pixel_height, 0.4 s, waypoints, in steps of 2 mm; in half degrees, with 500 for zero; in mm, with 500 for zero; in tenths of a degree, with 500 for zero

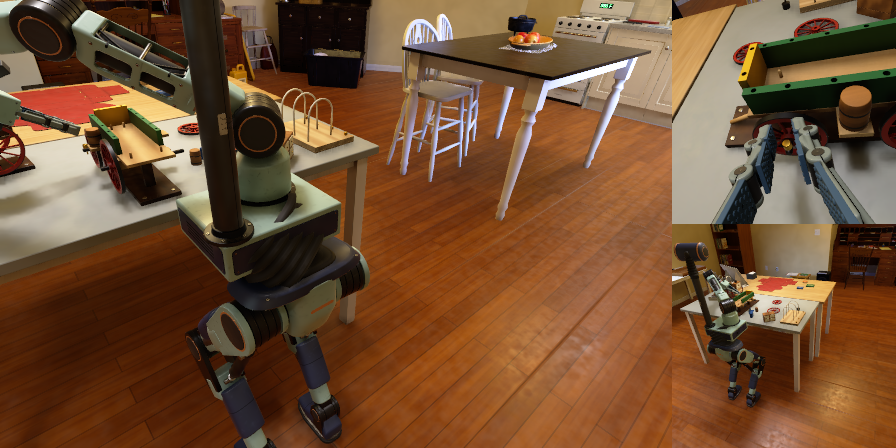R -655 360 973, 48 55 68, 80 3 -60, 21. Base. Camera 1320, 2 54 84, 100 -3 0

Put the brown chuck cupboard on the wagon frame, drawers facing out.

R092098510493522524500
